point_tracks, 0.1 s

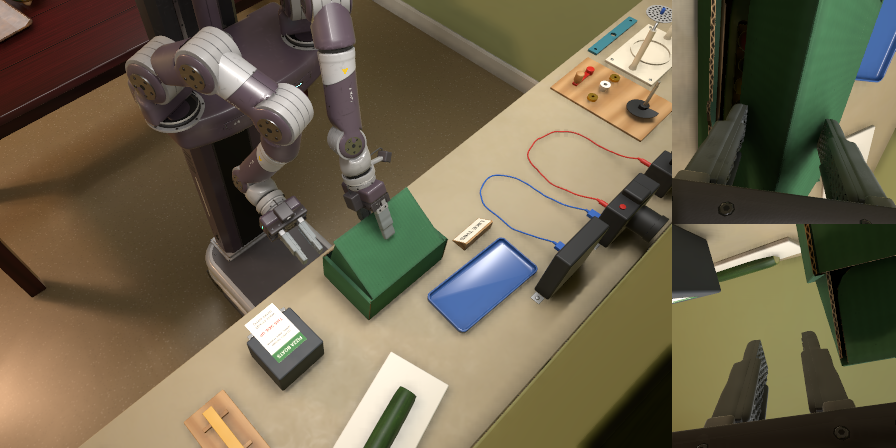R -56 61 1168, 62 75 -24, 78 -54 30, 30. L 93 7 1212, 32 78 54, 58 29 -76, 59. Base. Camera 1985, -1 -56 -83
0: (276.1, 209.8, 1.197)
1: (299.7, 258.0, 1.160)
2: (318.3, 244.8, 1.175)
10: (360.9, 181.9, 1.147)
11: (388.5, 231.3, 1.182)
12: (365.8, 220.9, 1.242)
base: (0.000, 0.000, 0.000)

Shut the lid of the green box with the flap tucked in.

0: (276.1, 209.9, 1.197)
1: (299.7, 258.0, 1.160)
2: (318.4, 244.9, 1.175)
10: (359.4, 182.2, 1.155)
11: (388.0, 231.7, 1.186)
12: (364.0, 220.9, 1.251)
